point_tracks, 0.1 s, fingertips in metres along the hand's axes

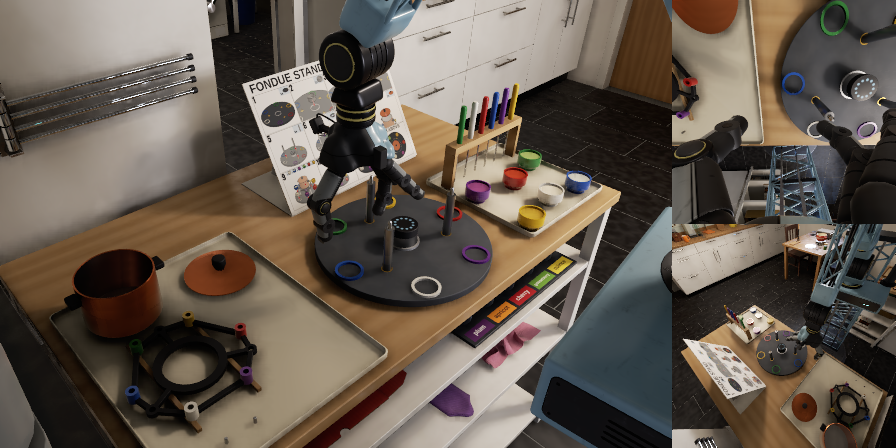R 30 -14 987, 0 82 58, 77 -37 52, 95, tips 0 -62 176, 30 124 157, 0 56 178, -30 123 158. Camera 727, 0 -82 -57
0: (354.1, 152.1, 0.918)
1: (326.6, 227.7, 0.957)
2: (377.8, 203.0, 1.017)
3 thumb: (0.000, -0.062, 0.176)
4 index: (0.030, 0.124, 0.157)
5 middle: (0.000, 0.056, 0.178)
6 ring: (-0.030, 0.123, 0.158)

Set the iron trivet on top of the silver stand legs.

0: (335.9, 159.7, 0.901)
1: (319.0, 246.1, 0.919)
2: (350.8, 202.2, 1.022)
3 thumb: (0.000, -0.075, 0.176)
5 middle: (0.000, 0.068, 0.178)
6 ring: (-0.030, 0.125, 0.156)
